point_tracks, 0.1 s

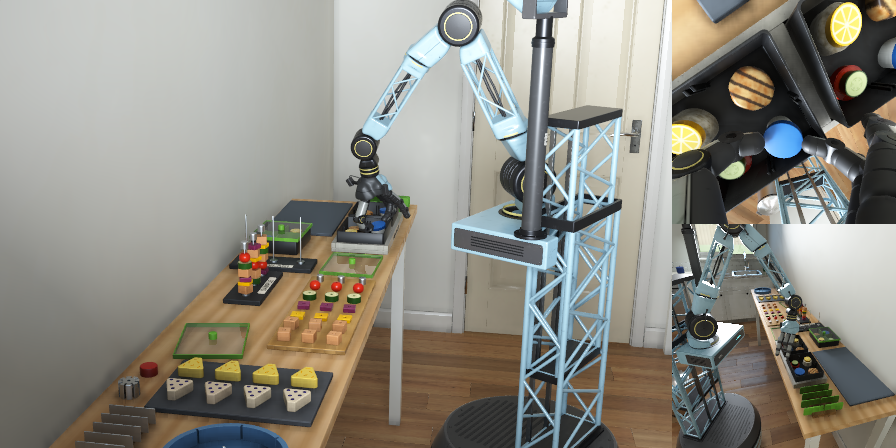R 133 4 2778, 16 90 41, 70 -40 59, 44, tips 0 -35 157, 30 106 170, 0 32 159, -30 105 171. Base. Camera 1688, 0 -96 -27
0: (371.6, 189.9, 2.728)
1: (370.0, 228.4, 2.759)
2: (383.7, 220.4, 2.797)
3: (0.000, -0.035, 0.157)
4: (0.030, 0.106, 0.170)
5: (0.000, 0.032, 0.159)
6: (-0.030, 0.105, 0.171)
base: (0.000, 0.000, 0.000)

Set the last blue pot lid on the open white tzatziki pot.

0: (371.6, 190.4, 2.729)
1: (371.6, 228.0, 2.764)
2: (382.0, 221.9, 2.793)
3: (0.000, -0.033, 0.157)
4: (0.030, 0.107, 0.170)
5: (0.000, 0.029, 0.159)
